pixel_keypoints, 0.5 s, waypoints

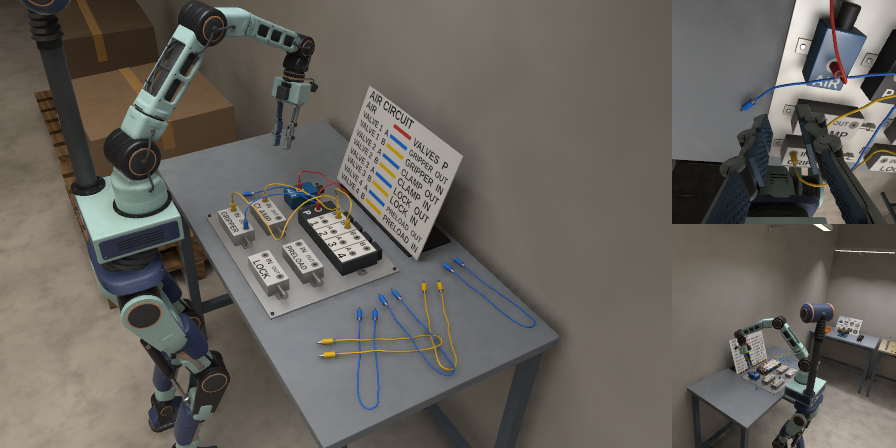R -161 -250 1939, -20 92 34, 83 34 -44, 28. Base. Camera 1161, 1 -79 -61

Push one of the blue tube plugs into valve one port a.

R446351551426399546435408542 B500500500
